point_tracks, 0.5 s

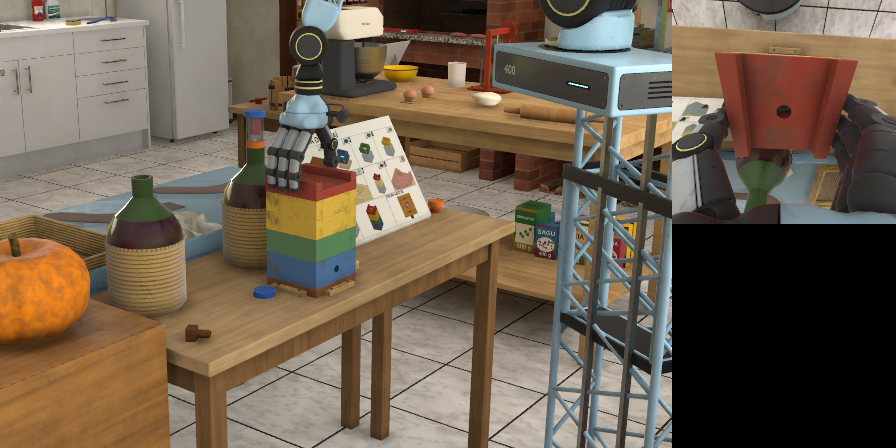R -61 -108 2152, -1 96 28, -61 21 -76, 139, tips 0 -83 176, 30 80 178, 0 80 179, -30 80 178. Base. Camera 752, 1 -96 -28
0: (307.3, 117.9, 2.119)
1: (329.4, 166.6, 2.213)
2: (283.0, 179.5, 2.092)
3: (0.000, -0.083, 0.176)
4: (0.030, 0.080, 0.178)
5: (0.000, 0.080, 0.179)
6: (-0.030, 0.080, 0.178)
base: (0.000, 0.000, 0.000)

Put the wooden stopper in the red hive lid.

0: (307.5, 100.8, 2.109)
1: (331.6, 149.9, 2.208)
2: (281.1, 163.0, 2.077)
3: (0.000, -0.090, 0.177)
4: (0.030, 0.088, 0.178)
5: (0.000, 0.088, 0.179)
6: (-0.030, 0.087, 0.179)
